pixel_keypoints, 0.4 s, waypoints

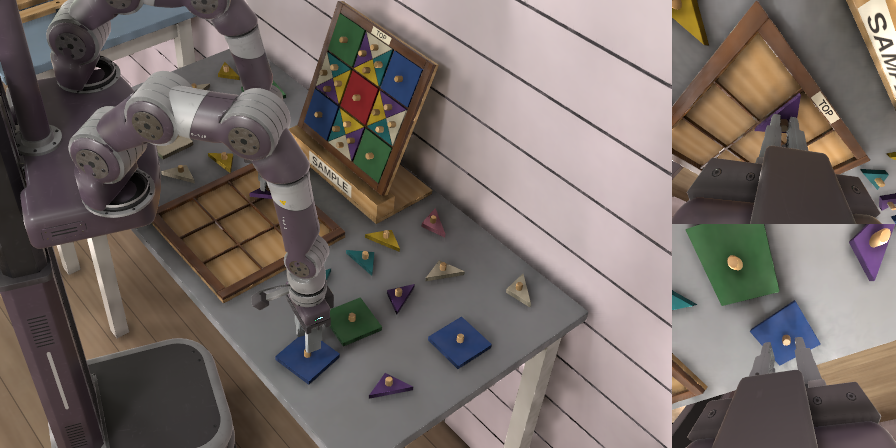R -52 214 1694, -1 72 69, 44 63 -65, 32. L -150 -90 2011, -2 72 70, 97 17 -15, 12. Base. Camera 1389, 1 -72 -69

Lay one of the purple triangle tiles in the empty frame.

R470618507 L434382501440445502432442501 B500500500
